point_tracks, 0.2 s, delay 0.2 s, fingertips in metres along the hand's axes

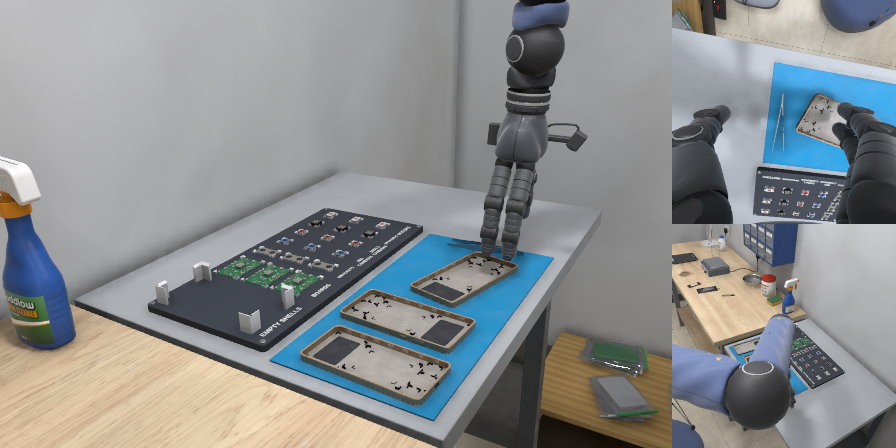R 270 1 939, -1 92 39, -46 34 -82, 142, tips 0 -84 177, 15 81 179, -15 81 179. Base. Camera 407, -4 -93 -36
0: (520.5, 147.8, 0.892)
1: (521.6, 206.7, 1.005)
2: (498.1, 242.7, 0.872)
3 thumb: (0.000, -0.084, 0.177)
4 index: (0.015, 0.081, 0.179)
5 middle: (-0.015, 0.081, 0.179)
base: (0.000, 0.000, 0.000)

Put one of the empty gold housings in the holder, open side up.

0: (516.7, 148.9, 0.887)
1: (513.7, 210.6, 0.989)
2: (499.4, 241.3, 0.876)
3 thumb: (0.000, -0.071, 0.177)
4 index: (0.015, 0.064, 0.179)
5 middle: (-0.015, 0.063, 0.178)
base: (0.000, 0.000, -0.001)
